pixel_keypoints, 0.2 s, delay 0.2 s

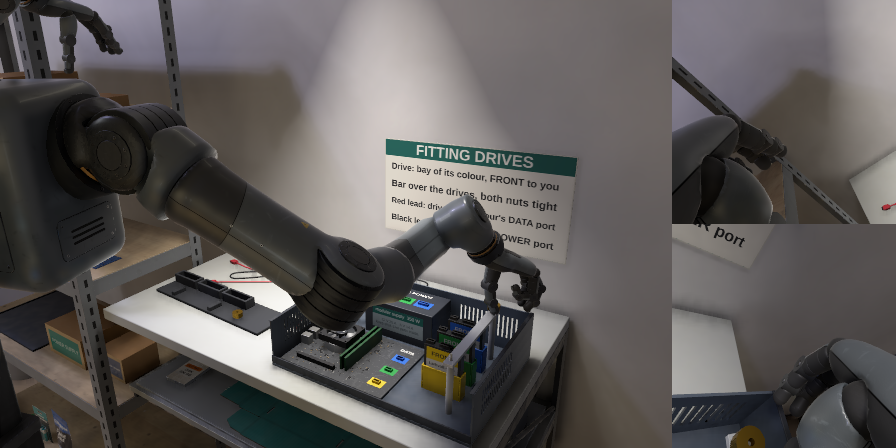R 328 152 1036, 8 93 35, 97 -16 19, 44, tips 18 17 123, 26 77 125, 6 78 124, -13 40 67. L -501 -343 1128, 11 82 56, -47 54 -70, 96, tips 17 13 122, 29 -106 123, 6 -107 125, -18 -107 121. Base. Camera 636, -3 -94 -34

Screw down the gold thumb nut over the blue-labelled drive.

R667529519649619517682609518t500499500i500500500m500499500r500500499 L238161505236266505280239504 B500500498
